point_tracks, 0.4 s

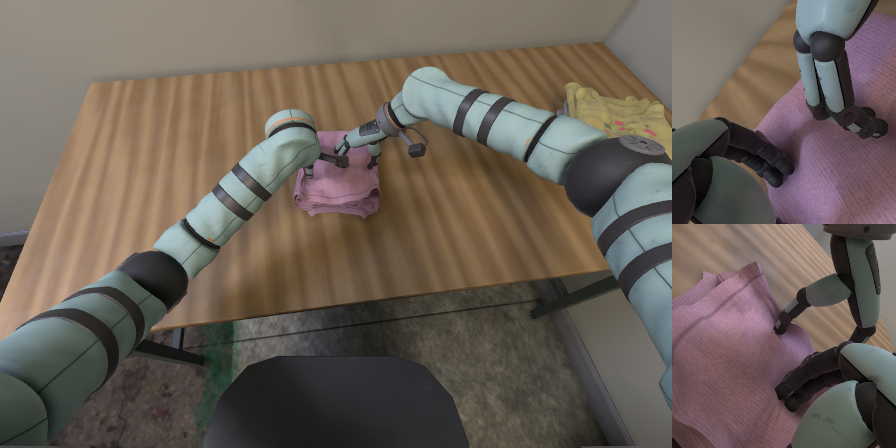R 46 -131 659, -3 48 87, -99 -11 2, 44, tips 13 11 104, 18 68 105, 4 67 105. L -56 -131 660, 0 46 89, 3 89 -46, 44, tips 13 -12 105, 18 -68 105, 4 -68 105. Base. Head 0 52. Camera 530, 0 -49 -87
0: (362.4, 119.8, 0.554)
1: (370.8, 164.5, 0.658)
2: (341.5, 161.3, 0.660)
3: (0.013, 0.011, 0.104)
4: (0.018, 0.068, 0.105)
5: (0.004, 0.067, 0.105)
10: (304.5, 121.1, 0.554)
11: (309.1, 174.7, 0.646)
12: (309.3, 151.6, 0.675)
13: (0.013, -0.012, 0.105)
14: (0.018, -0.068, 0.105)
15: (0.004, -0.068, 0.105)
base: (0.000, 0.000, 0.000)
head: (0.000, 0.906)

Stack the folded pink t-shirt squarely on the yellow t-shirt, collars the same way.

0: (362.7, 120.1, 0.555)
1: (371.1, 164.7, 0.659)
2: (341.5, 161.6, 0.660)
3: (0.013, 0.010, 0.104)
4: (0.018, 0.068, 0.106)
5: (0.003, 0.068, 0.105)
10: (304.9, 122.4, 0.556)
11: (309.5, 175.9, 0.647)
12: (309.8, 152.4, 0.677)
13: (0.014, -0.010, 0.104)
14: (0.018, -0.067, 0.106)
15: (0.004, -0.068, 0.106)
base: (-0.008, -0.004, 0.004)
head: (-0.002, 0.906)
